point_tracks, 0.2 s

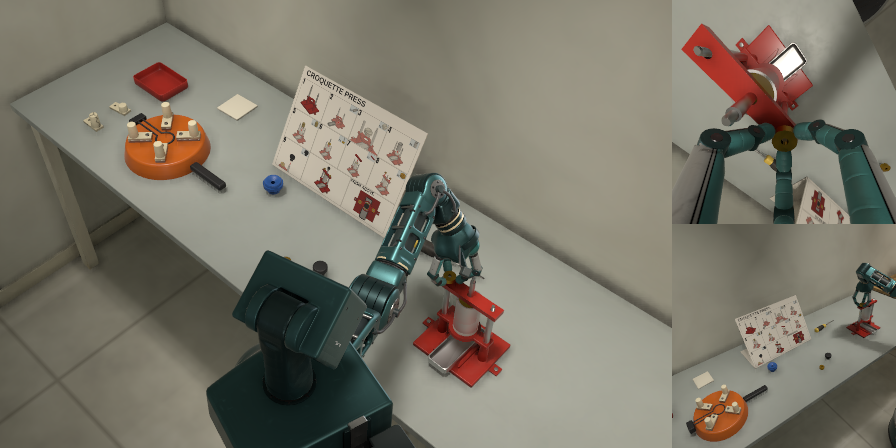R 246 111 1703, 1 68 73, -92 -28 28, 25, tips 0 -20 150, 18 11 151, -18 11 151. Base. Camera 1537, -1 -68 -73
0: (454.6, 237.2, 1.616)
1: (459.4, 277.6, 1.697)
2: (439.2, 271.3, 1.710)
3: (0.000, -0.020, 0.150)
4: (0.018, 0.011, 0.151)
5: (-0.018, 0.011, 0.151)
base: (0.000, 0.000, 0.000)

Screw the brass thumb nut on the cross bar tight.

0: (454.2, 237.3, 1.616)
1: (459.1, 274.3, 1.703)
2: (438.5, 274.5, 1.704)
3: (0.000, -0.021, 0.150)
4: (0.018, 0.010, 0.150)
5: (-0.017, 0.009, 0.150)
